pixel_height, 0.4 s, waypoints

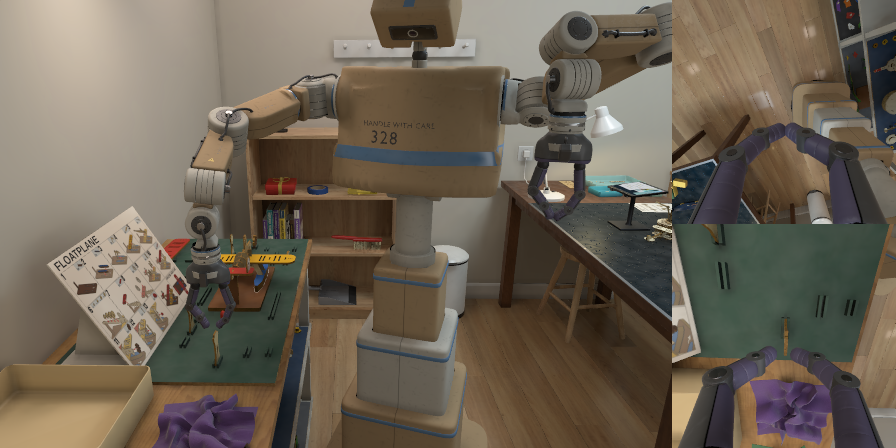R -275 552 995, 0 100 0, 100 0 -3, 13, tips 0 -16 146, 0 14 146. L 399 275 892, 0 100 0, -94 0 33, 0, tips 0 9 145, 0 -5 146. Base. Camera 667, 0 31 95, 100 1 0

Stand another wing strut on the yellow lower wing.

R214334082500500501505t500498500i500503500 L554212392500500500501t500498499i500504498 B500500500
